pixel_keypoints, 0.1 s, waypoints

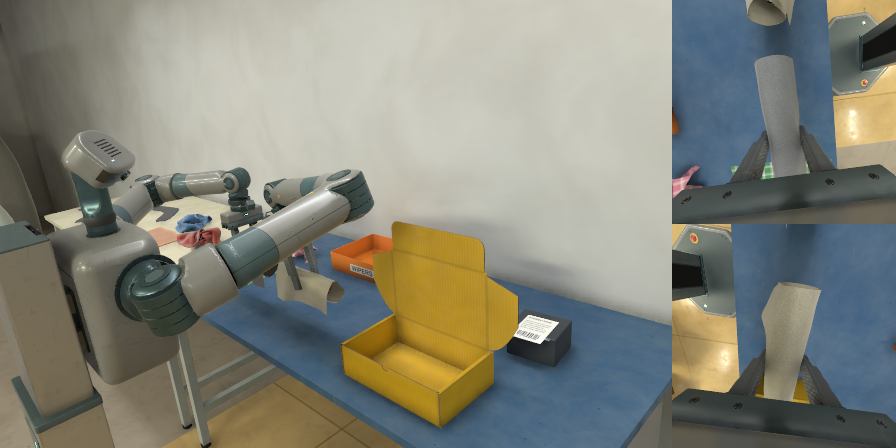R -81 161 1438, 29 95 8, 74 -28 61, 57. L -280 110 1665, 11 95 31, -74 28 -61, 51. Base. Camera 751, -11 -95 -31

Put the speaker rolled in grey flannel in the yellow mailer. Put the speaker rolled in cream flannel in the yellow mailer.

R458524500461590502480578497 L407497500406552503420545497 B498488500
